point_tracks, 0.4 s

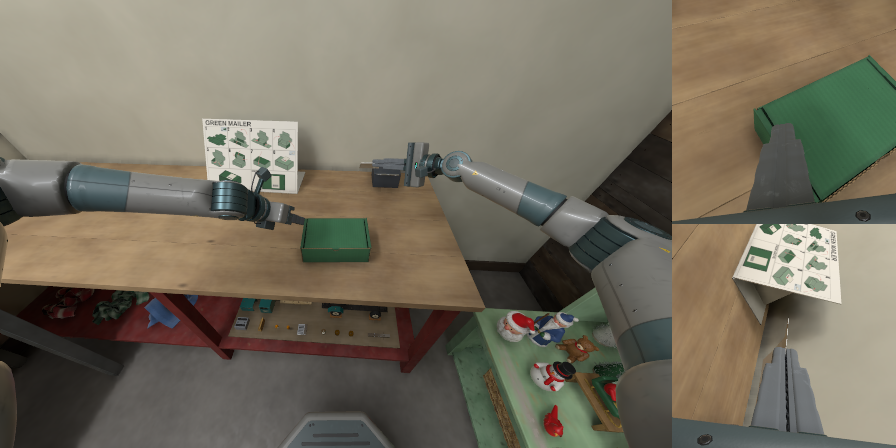R 142 -211 776, -73 -22 64, 1 -95 -31, 0. L -114 -11 703, 43 15 89, 88 14 -45, 0. Base. Head 0 43. Camera 598, 0 -73 -69
0: (408.7, 163.7, 0.698)
1: (375.8, 165.1, 0.779)
2: (376.1, 159.1, 0.772)
10: (272.7, 212.1, 0.597)
11: (301.3, 219.9, 0.699)
12: (296.2, 219.1, 0.708)
base: (0.000, 0.000, 0.000)
head: (-0.006, 0.751)

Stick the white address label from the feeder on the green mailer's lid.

0: (404.9, 174.7, 0.667)
1: (370.9, 175.1, 0.747)
2: (371.2, 168.9, 0.741)
10: (277.2, 198.1, 0.613)
11: (306.4, 215.1, 0.702)
12: (302.7, 212.5, 0.715)
